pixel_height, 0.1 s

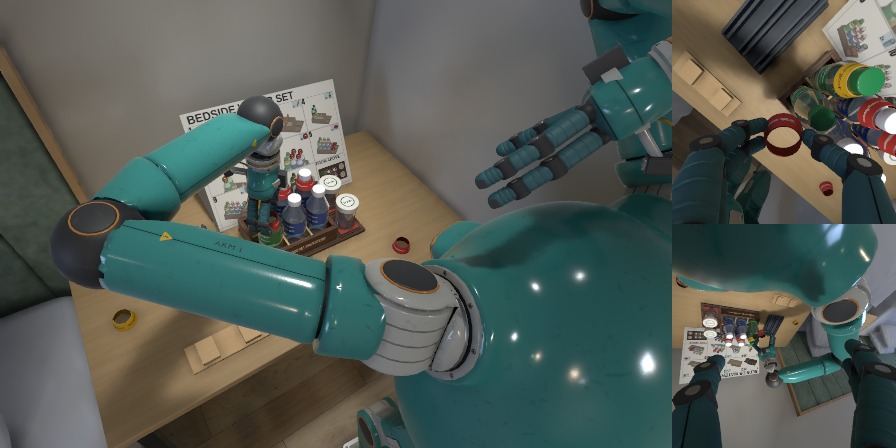R 208 251 325, -63 78 8, -46 -28 -84, 126, tips 0 -75 146, 12 74 147, -12 74 147. L -91 579 521, 0 100 1, 21 -1 98, 36, tips 0 27 145, 12 -25 146, -12 -27 147. Base. Camera 775, 6 75 66, 100 -9 0

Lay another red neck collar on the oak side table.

R503163525500500500500t500500500i500500500m500500500 L248236179500500500485t500494499i500504499m500507498 B500500500
